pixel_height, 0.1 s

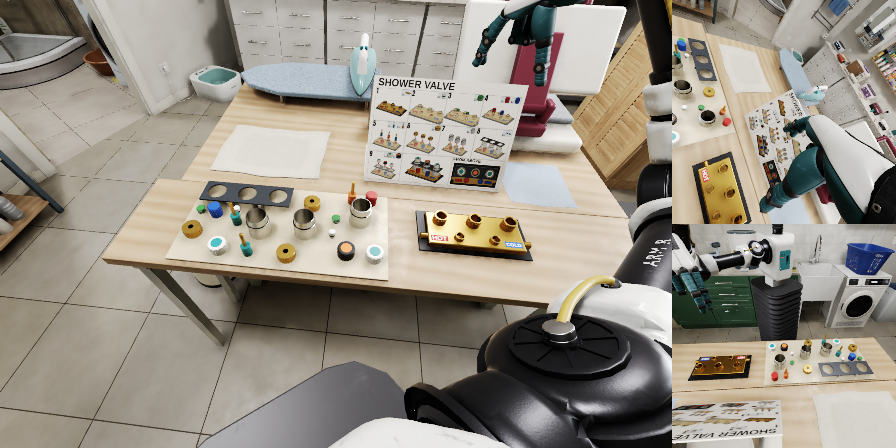R 301 212 521, 9 100 -4, -52 8 85, 96, tips 15 -12 123, 24 105 124, 6 106 125, -10 40 66, -21 39 59. Base. Camera 630, 1 78 63, 100 -2 0

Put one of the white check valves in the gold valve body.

R474087373500498496500t500500500i499500500m500500500r500500499l499500501 B500500500
